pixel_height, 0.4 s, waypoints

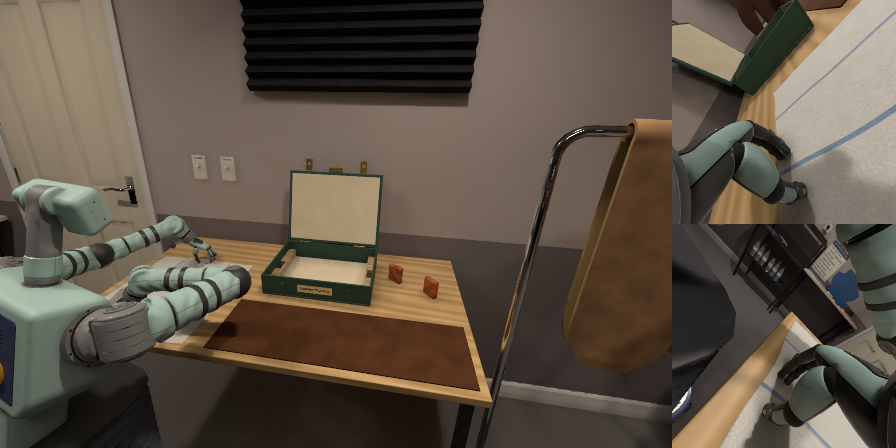R -666 691 844, -1 100 -1, -97 -1 23, 36, tips 12 16 104, 17 64 105, 3 65 105. L -575 690 1282, 0 100 9, -99 1 -14, 40, tips 11 -13 104, 17 -65 105, 4 -66 105. Base. Camera 703, 0 37 93, 100 -1 0

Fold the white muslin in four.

R125326008499500500512t502491501i501505500m500502501 L204261007500500500501t503499500i502498500m500499500 B500500500
